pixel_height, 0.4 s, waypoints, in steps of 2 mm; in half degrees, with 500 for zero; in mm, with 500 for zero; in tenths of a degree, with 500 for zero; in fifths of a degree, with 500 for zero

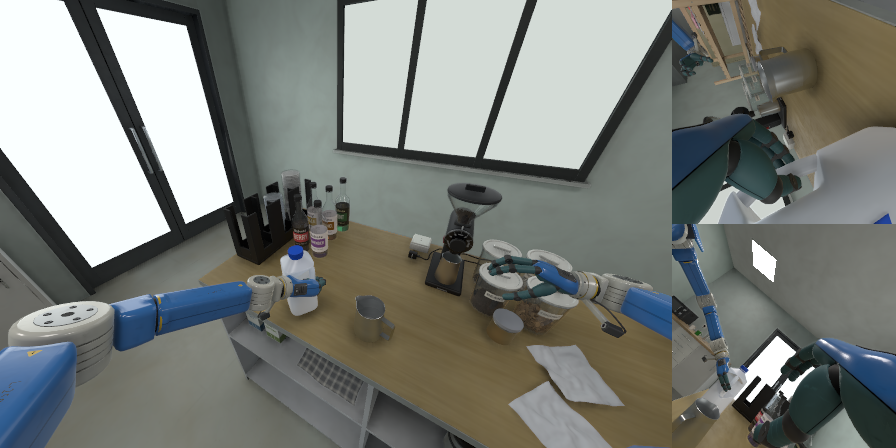R 415 423 399, -75 60 28, -56 -80 21, 72, tips 15 3 124, 21 91 125, 4 90 125. L -82 572 551, 8 50 86, -99 -3 11, 14, tips 15 -32 124, 21 -61 125, 5 -61 125. Base. Head -6 32. Camera 1603, 0 53 85, 100 0 0

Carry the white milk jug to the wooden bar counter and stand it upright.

R501283590500500500501t500500500i500500500m500499500 L311282513500500501486t500465483i499526489m500512494 B500500500
